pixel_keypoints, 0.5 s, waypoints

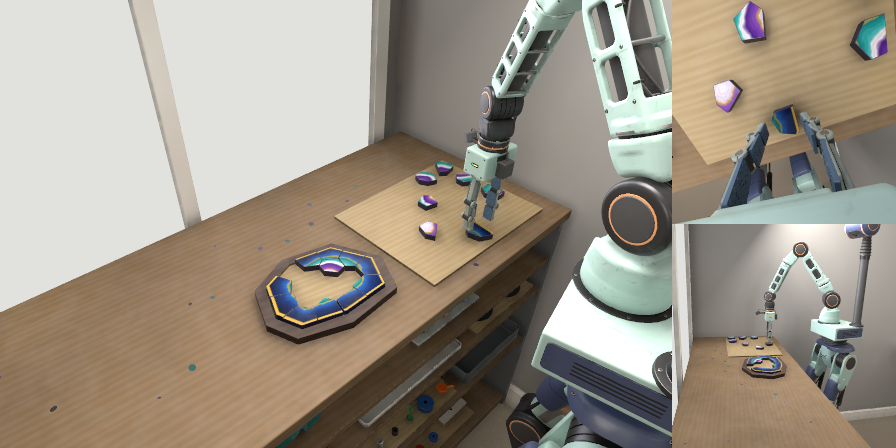R 332 -18 1157, 2 80 60, 81 -36 46, 57. Base. Camera 754, -1 -80 -61

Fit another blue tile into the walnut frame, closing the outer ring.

R648434513628509513650490512 B500500500
